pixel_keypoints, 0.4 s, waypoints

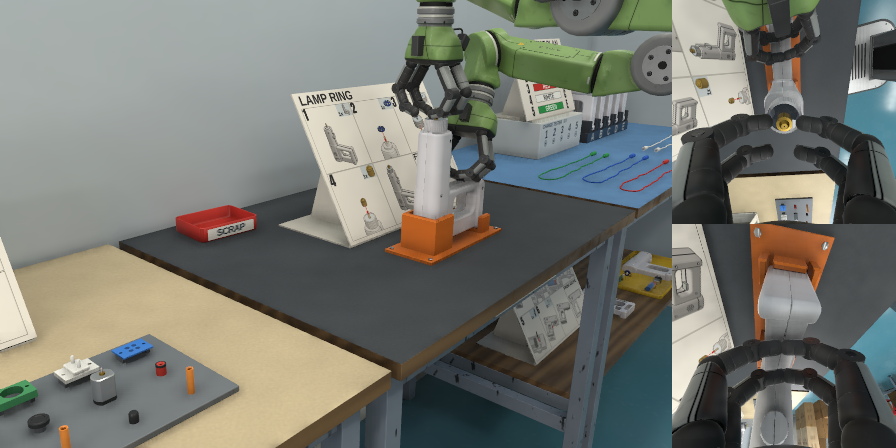R 227 -79 1167, -23 97 -5, 85 18 -50, 0, tips 18 -7 129, 18 4 129, -18 5 131, -18 -6 131. L 159 -178 1059, -1 95 31, 68 23 -69, 22, tips 18 19 131, 18 -19 131, -18 -19 131, -18 19 131. Base. Camera 399, 1 -95 -31

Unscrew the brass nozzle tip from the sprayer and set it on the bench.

R634344501614436502627439499t500505497i500491495m500488493r500511493 L592230514588341511589337516t500500500i500500500m500500500r500500500 B500500500
